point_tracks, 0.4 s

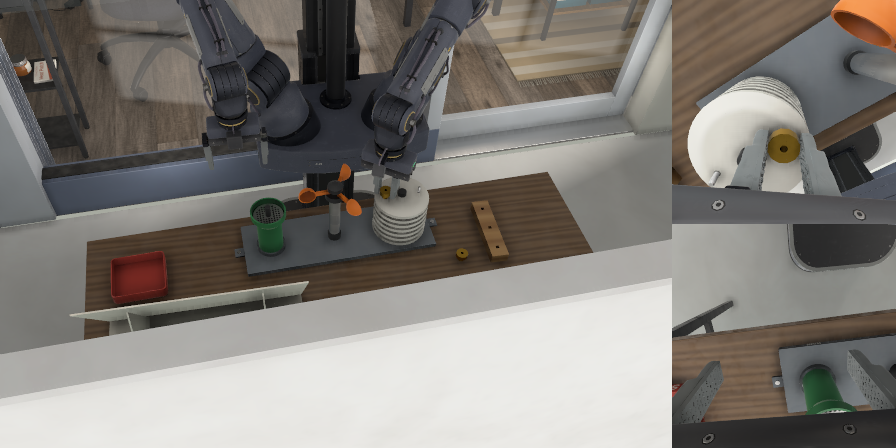R -223 -144 1531, -1 64 77, 99 -12 11, 110. L 113 -76 1526, -1 64 77, -91 -33 26, 27. Base. Camera 1262, 1 -64 -77
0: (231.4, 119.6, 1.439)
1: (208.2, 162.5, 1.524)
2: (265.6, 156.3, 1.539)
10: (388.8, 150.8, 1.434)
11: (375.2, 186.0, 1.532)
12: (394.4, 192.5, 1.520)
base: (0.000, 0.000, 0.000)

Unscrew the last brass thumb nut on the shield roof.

0: (231.4, 119.5, 1.439)
1: (208.2, 162.5, 1.524)
2: (265.6, 156.4, 1.539)
10: (389.1, 150.5, 1.434)
11: (378.2, 191.6, 1.520)
12: (391.5, 186.0, 1.532)
